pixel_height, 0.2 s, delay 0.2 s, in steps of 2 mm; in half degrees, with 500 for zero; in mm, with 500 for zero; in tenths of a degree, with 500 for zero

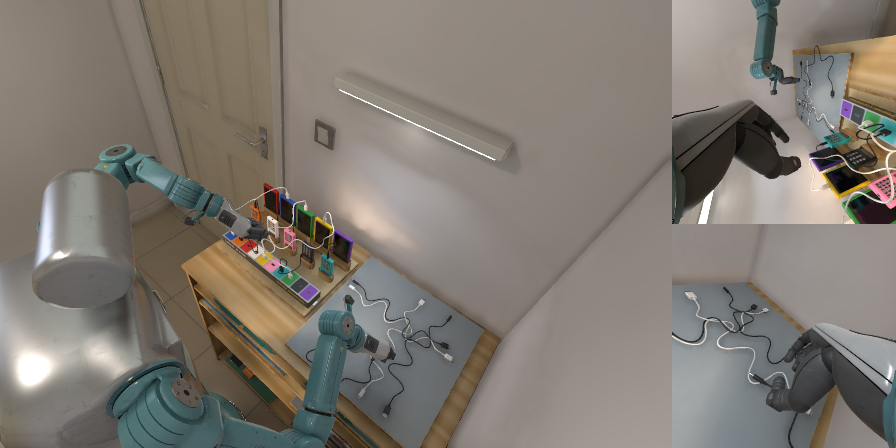R 192 951 436, 9 97 23, 93 0 -37, 16, tips 17 25 106, 17 69 108, 6 44 74. L -145 740 690, 59 62 51, -66 0 76, 16, tips 15 -25 124, 15 -68 125, 6 -44 74. Base. Camera 1843, 6 71 70, 100 -9 0

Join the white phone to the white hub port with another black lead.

R369362419500504500499t500500500i500499500m499500500 L261228551500500500501t500501500i500500500m500500500 B500500500
